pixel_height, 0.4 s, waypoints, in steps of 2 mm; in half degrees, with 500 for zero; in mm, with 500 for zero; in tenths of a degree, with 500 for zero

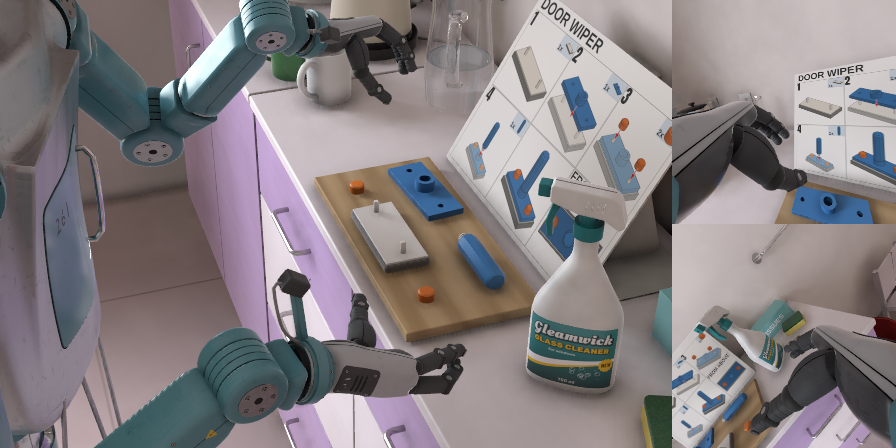R 62 754 927, 34 21 92, 86 33 -39, 96, tips 15 -12 123, 21 106 124, 4 106 125. L 72 717 1443, 58 81 -7, -49 28 -82, 53, tips 15 -13 124, 21 -81 126, 4 -81 125. Base. Camera 1710, -1 55 83, 100 2 0

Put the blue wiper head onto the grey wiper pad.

R406329478 L411118468514534535501t500500500i500500500m500500500
